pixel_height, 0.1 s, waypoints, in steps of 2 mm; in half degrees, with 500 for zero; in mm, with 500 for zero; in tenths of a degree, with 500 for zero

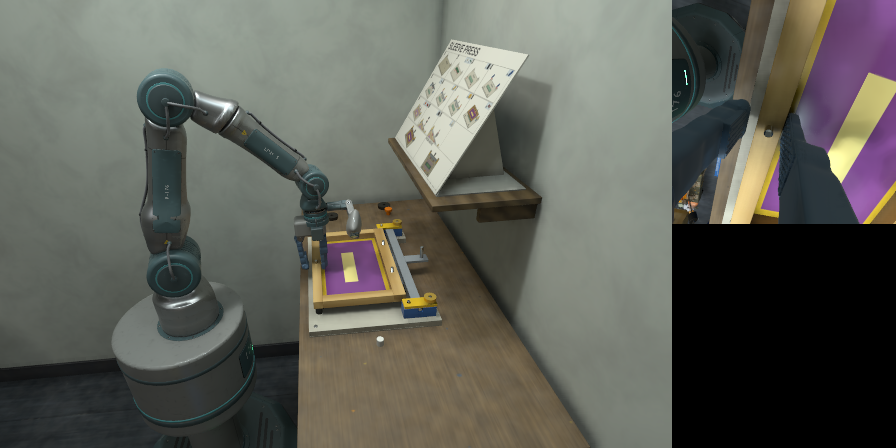R -77 631 934, 3 100 -1, 100 -3 8, 34. Base. Camera 1491, -3 48 88, 100 6 0

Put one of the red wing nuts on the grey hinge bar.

R320256440499494499500 B500500500
